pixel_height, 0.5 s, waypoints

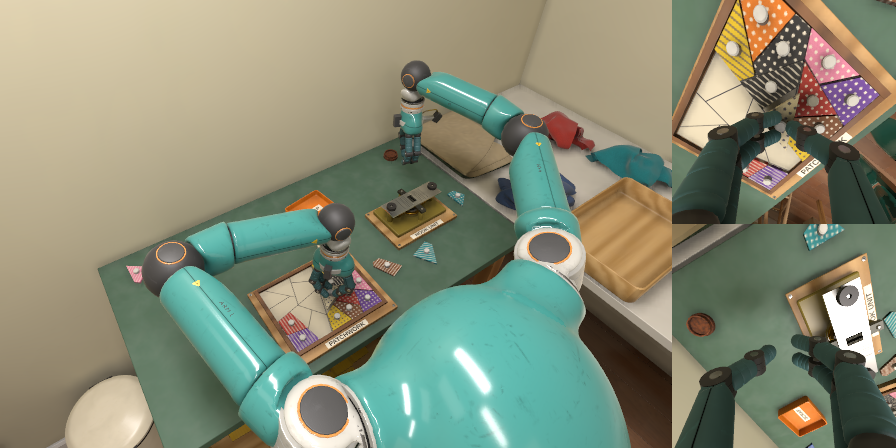R 192 758 966, 1 100 -6, 20 -6 -98, 16, tips 0 -17 145, 12 16 146, -12 16 147. L -16 828 563, -5 100 2, 93 5 -35, 4, tips 0 10 145, 12 -11 146, -12 -10 146. Base. Camera 882, -1 73 68, 100 1 0

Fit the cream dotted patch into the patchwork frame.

R407153123501504499501t500499500i500501501m500500500 L331292045501500500496t500495498i500505498m500503499
